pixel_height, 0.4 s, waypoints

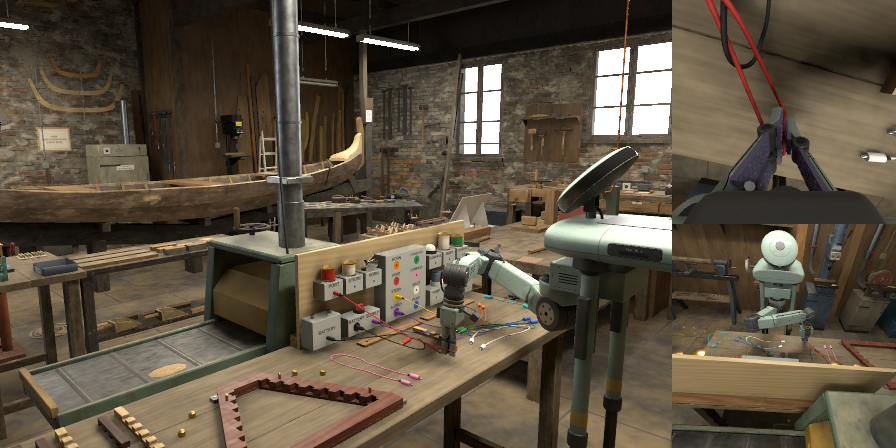R 349 659 1548, -6 100 3, 53 1 85, 2. Base. Camera 698, 0 16 99, 100 2 0

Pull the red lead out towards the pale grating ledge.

R451348042503456505498 B500500500
